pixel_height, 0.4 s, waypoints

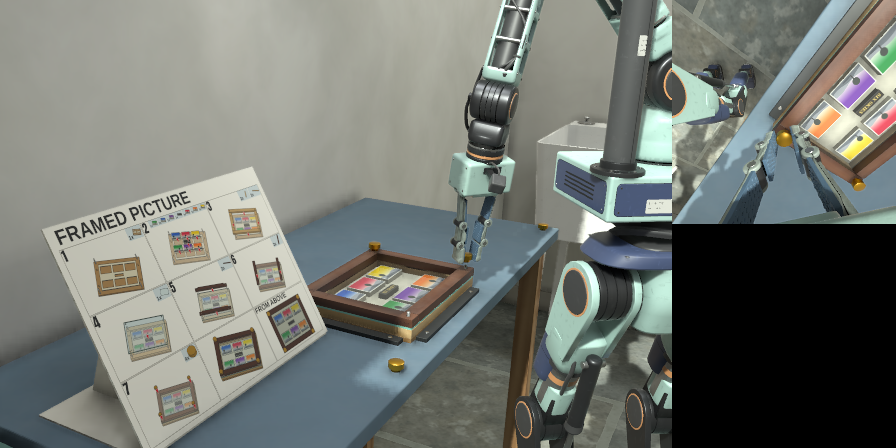R 251 435 1289, -6 99 15, -92 0 -39, 23. Base. Camera 516, 1 29 96, 100 -2 0

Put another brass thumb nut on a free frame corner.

R467249077500500499489 B500500500
